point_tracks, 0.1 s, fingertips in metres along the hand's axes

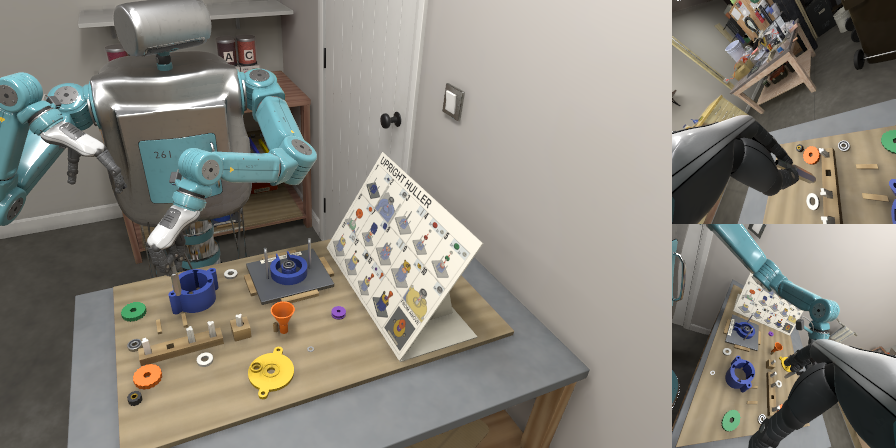R -517 -90 1068, -1 83 55, 98 12 -16, 96, tips 15 -12 123, 21 106 124, 4 106 125. L -339 92 1028, -1 84 55, 52 -46 71, 0, tips 15 -35 124, 16 -56 125, 6 -44 63. Base. Camera 881, 1 -83 -55
0: (79.9, 128.9, 1.001)
1: (71.1, 178.4, 1.077)
2: (119.6, 184.1, 1.058)
3 thumb: (0.015, -0.012, 0.123)
4 index: (0.021, 0.106, 0.124)
5 middle: (0.004, 0.106, 0.125)
10: (160.9, 218.8, 0.962)
11: (175.1, 264.9, 1.035)
12: (167.8, 270.0, 1.021)
13 thumb: (0.015, -0.035, 0.124)
14 index: (0.016, -0.056, 0.125)
15 middle: (0.006, -0.044, 0.063)
base: (0.000, 0.000, 0.000)

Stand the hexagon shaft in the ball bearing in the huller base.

0: (80.1, 128.7, 1.002)
1: (71.2, 178.2, 1.077)
2: (119.7, 183.9, 1.058)
10: (180.8, 197.2, 0.976)
11: (193.6, 243.9, 1.050)
12: (186.3, 248.5, 1.036)
13 thumb: (0.016, -0.047, 0.120)
14 index: (0.018, -0.045, 0.120)
